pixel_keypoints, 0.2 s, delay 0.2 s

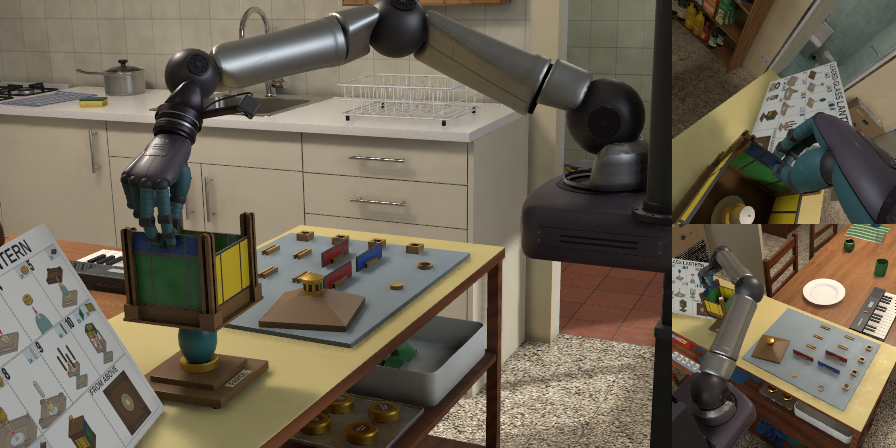R -226 17 1372, 1 98 21, -35 20 -92, 0, tips 14 39 124, 23 54 125, 5 53 126, -10 43 56, -22 42 51. Base. Camera 1460, -3 -97 -26

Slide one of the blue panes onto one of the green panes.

R328363500339491504327499496t501491500i501509500m500510500r500499501l500499502
